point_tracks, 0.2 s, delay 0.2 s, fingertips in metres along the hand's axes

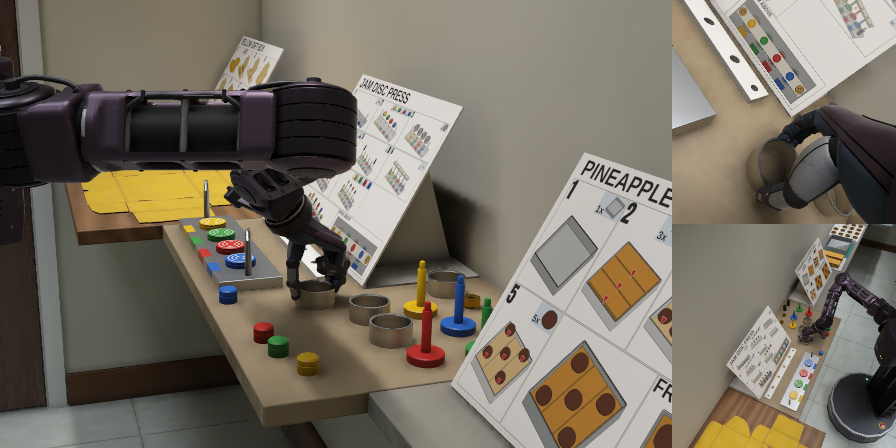R -30 89 1300, -1 96 27, 78 -16 60, 49, tips 13 8 105, 20 70 105, 5 70 105, -8 34 53, -18 32 48. Base. Camera 463, 1 -96 -27
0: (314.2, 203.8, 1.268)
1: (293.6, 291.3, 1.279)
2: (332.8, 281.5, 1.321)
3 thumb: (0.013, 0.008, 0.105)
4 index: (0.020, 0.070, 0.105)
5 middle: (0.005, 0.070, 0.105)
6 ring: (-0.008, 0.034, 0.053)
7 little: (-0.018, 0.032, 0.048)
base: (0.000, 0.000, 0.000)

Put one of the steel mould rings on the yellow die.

0: (313.7, 184.9, 1.263)
1: (297.5, 271.9, 1.279)
2: (328.2, 264.6, 1.312)
3 thumb: (0.014, 0.032, 0.101)
4 index: (0.019, 0.058, 0.104)
5 middle: (0.005, 0.057, 0.102)
6 ring: (-0.008, 0.034, 0.051)
7 little: (-0.017, 0.032, 0.045)
